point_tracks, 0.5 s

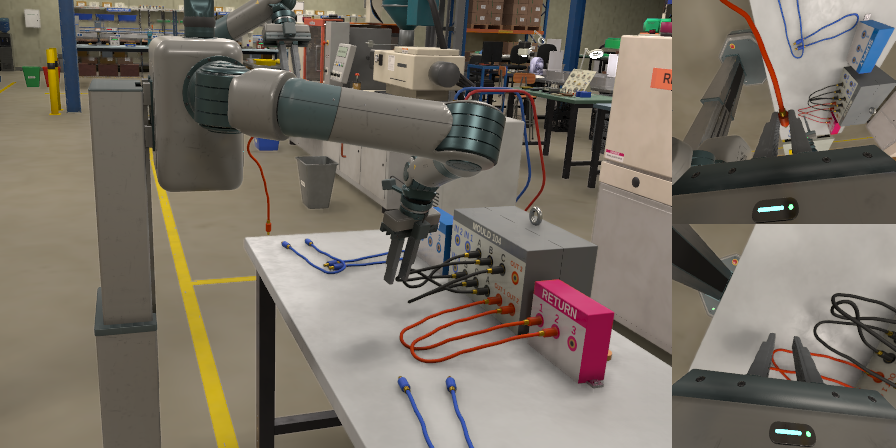R 138 118 1562, -18 87 47, 81 -14 57, 32. L -119 -391 1895, 15 97 -20, 94 -7 33, 17. Base. Camera 1544, 3 -96 -28
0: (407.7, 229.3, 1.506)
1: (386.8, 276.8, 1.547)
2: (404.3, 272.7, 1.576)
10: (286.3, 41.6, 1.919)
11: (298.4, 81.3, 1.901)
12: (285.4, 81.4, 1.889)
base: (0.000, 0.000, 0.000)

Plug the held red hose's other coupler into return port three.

0: (408.0, 229.4, 1.506)
1: (387.1, 277.0, 1.547)
2: (404.5, 272.9, 1.576)
10: (290.4, 5.9, 1.831)
11: (295.6, 46.6, 1.802)
12: (288.0, 46.4, 1.799)
